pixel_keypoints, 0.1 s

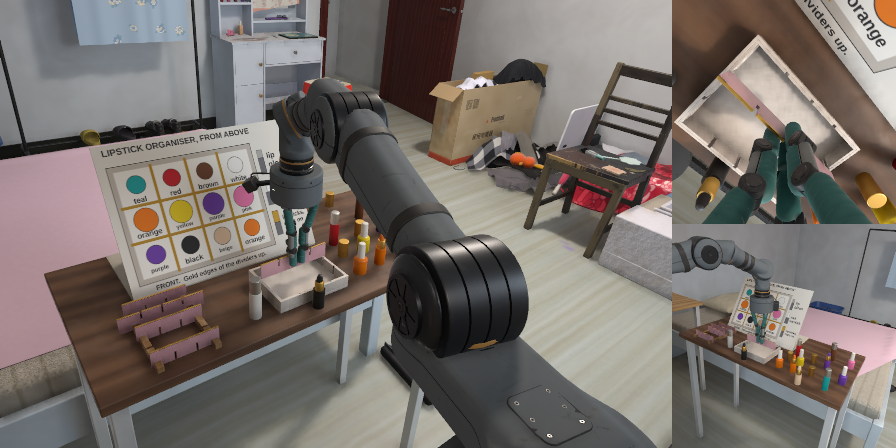R -83 69 1017, -5 86 50, -60 -43 67, 7. Base. Camera 1375, 6 -87 -48

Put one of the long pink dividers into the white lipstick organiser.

R460474502462554504456546499 B500500500
